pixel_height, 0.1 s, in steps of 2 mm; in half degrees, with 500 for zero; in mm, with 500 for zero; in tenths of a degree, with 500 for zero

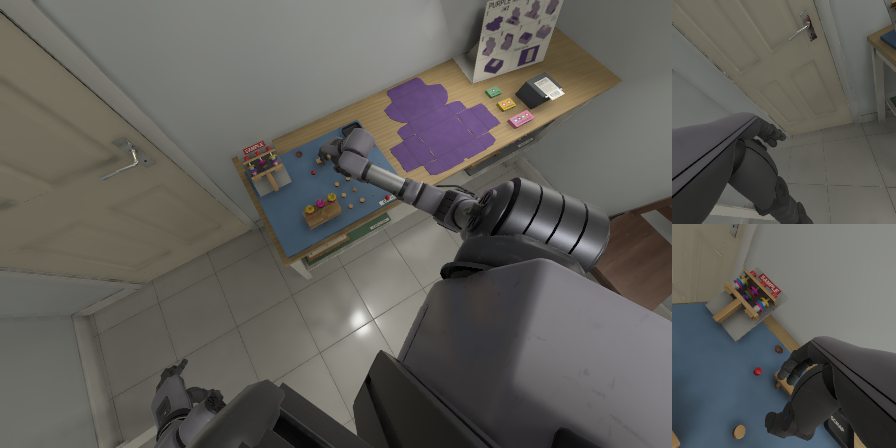R -18 778 493, 0 100 -1, -72 1 69, 45, tips 15 16 124, 23 75 126, 5 77 125, -11 40 66, -27 38 59. L -346 695 -183, 0 100 0, 86 0 -51, 96, tips 15 12 123, 26 -105 124, 5 -106 125, -16 -106 122, -40 -102 103. Base. Camera 1710, 0 95 31, 100 0 0

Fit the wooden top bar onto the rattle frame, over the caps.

R330156454501518500493t500503500i500497500m500495500r500500500l500500500 L197379508500500500500 B500500500
